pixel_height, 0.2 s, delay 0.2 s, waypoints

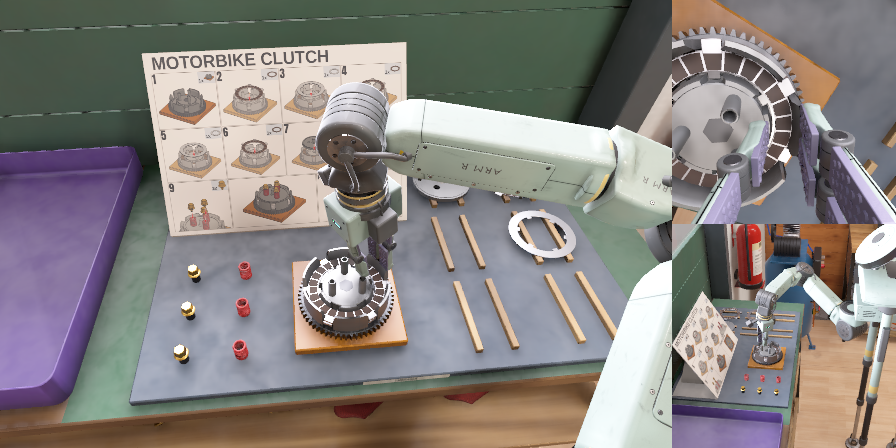R 51 502 412, 13 99 10, 80 -16 58, 22. Camera 590, 0 72 69, 100 0 0

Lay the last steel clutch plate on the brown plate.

R426231117497511504500
